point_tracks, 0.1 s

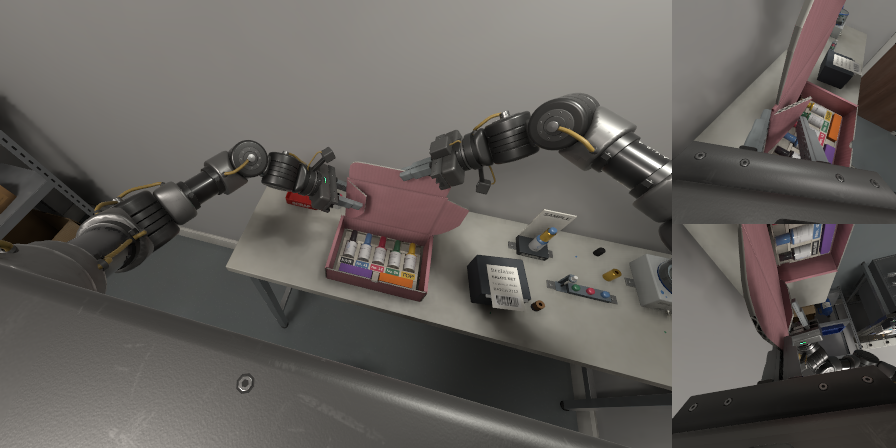R 156 -111 665, -72 18 67, -26 83 -50, 2. L 51 -66 775, 84 24 49, 7 84 -53, 36. Base. Head 15 58. Camera 793, 0 -54 -84
0: (460.0, 154.5, 0.584)
1: (406.6, 169.0, 0.671)
2: (405.1, 176.4, 0.660)
10: (314.0, 183.1, 0.716)
11: (355.9, 206.1, 0.760)
12: (353.6, 188.6, 0.789)
base: (0.000, 0.000, 0.000)
head: (0.261, 1.005)

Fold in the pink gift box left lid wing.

0: (460.3, 156.0, 0.587)
1: (407.6, 167.4, 0.677)
2: (405.1, 180.1, 0.658)
10: (297.1, 181.5, 0.713)
11: (340.2, 204.4, 0.758)
12: (338.3, 186.9, 0.787)
base: (0.000, 0.000, 0.001)
head: (0.263, 1.004)
